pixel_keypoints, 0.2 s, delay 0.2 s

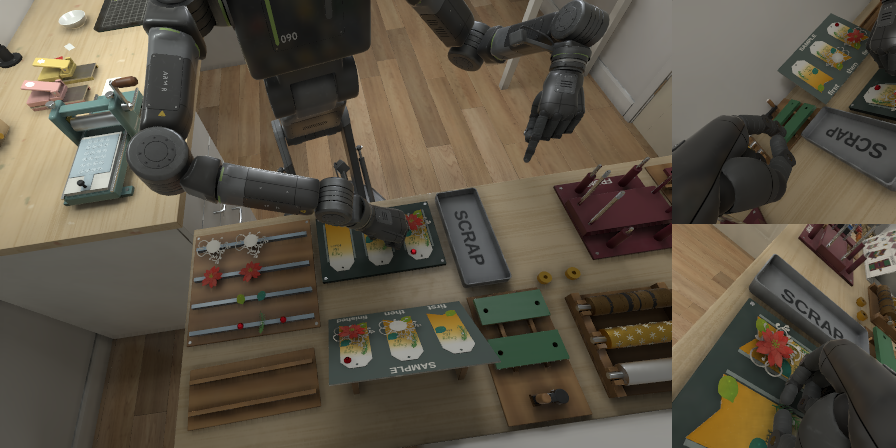R 119 31 820, 9 50 86, 99 -11 -4, 0, tips 17 35 106, 19 56 108, 7 43 72, -10 41 65, -22 39 58. L 411 -169 734, 0 71 70, 32 -67 67, 0, tips 33 -78 94, 29 -110 122, 6 -40 64, -10 -38 59, -22 -38 55. Base. Camera 747, -9 -50 -86

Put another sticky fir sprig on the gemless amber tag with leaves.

R551480511543521510555521509t501500500i500499499m500500500r500500500l501500501 L720293500t500500500i500500500m500500500r500500500l500500500 B500500500
